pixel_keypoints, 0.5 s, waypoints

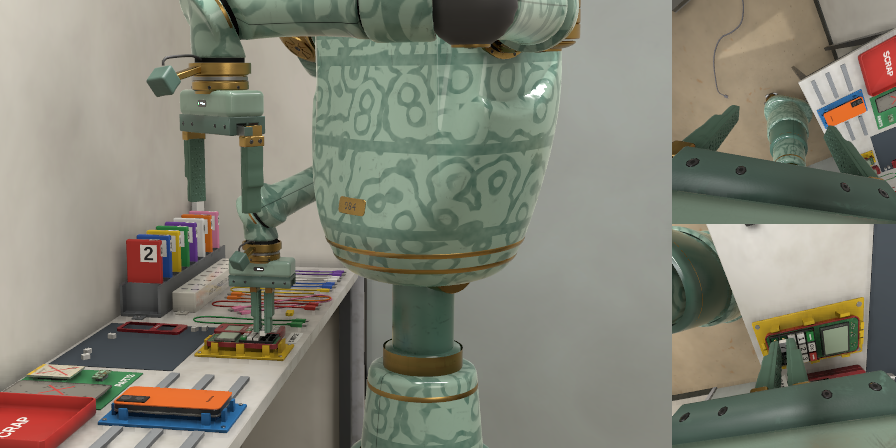R -130 180 1695, 0 99 16, -99 -3 17, 8. L -130 -31 1091, 0 99 16, -61 -12 78, 110. Base. Camera 503, 0 -99 -16

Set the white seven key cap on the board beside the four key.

R426560502433658501421658501 L384300500 B500500500
